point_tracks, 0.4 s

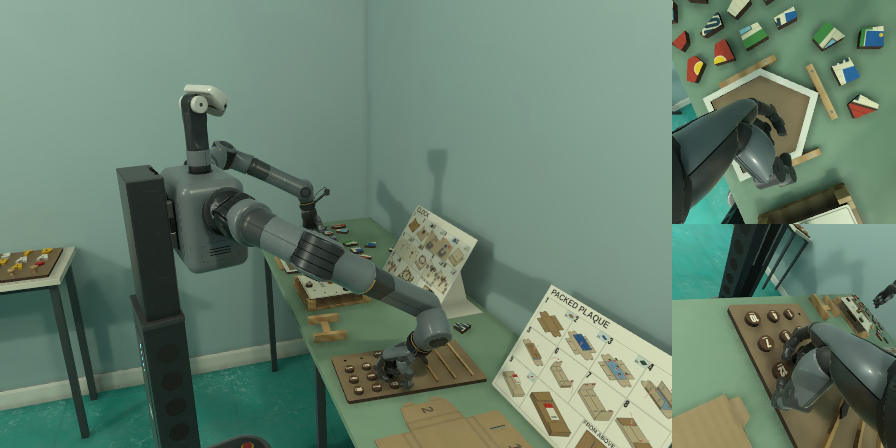R 153 414 1316, 3 95 32, -70 -20 68, 15, tips 17 25 108, 26 68 109, 6 44 75, -13 40 66. L -59 63 2079, 43 85 -32, 26 -46 -85, 14, tips 17 -25 107, 26 -68 109, 6 -44 74, -13 -40 67. Base. Camera 830, -2 -95 -32
0: (394.4, 342.2, 1.278)
1: (399.5, 385.5, 1.304)
2: (389.1, 380.0, 1.328)
3: (0.017, 0.025, 0.108)
4: (0.026, 0.068, 0.109)
5: (0.006, 0.044, 0.075)
6: (-0.013, 0.040, 0.066)
10: (308.6, 213.8, 2.118)
11: (321.5, 236.6, 2.065)
12: (319.6, 240.2, 2.094)
13: (0.017, -0.025, 0.107)
14: (0.026, -0.068, 0.109)
15: (0.006, -0.044, 0.074)
16: (-0.013, -0.040, 0.067)
base: (0.000, 0.000, 0.000)

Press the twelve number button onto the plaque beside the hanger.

0: (394.5, 344.1, 1.280)
1: (399.4, 387.2, 1.306)
2: (389.2, 381.7, 1.329)
3: (0.017, 0.026, 0.108)
4: (0.026, 0.067, 0.109)
10: (308.5, 213.8, 2.118)
11: (321.5, 236.6, 2.065)
12: (319.5, 240.2, 2.094)
14: (0.026, -0.067, 0.109)
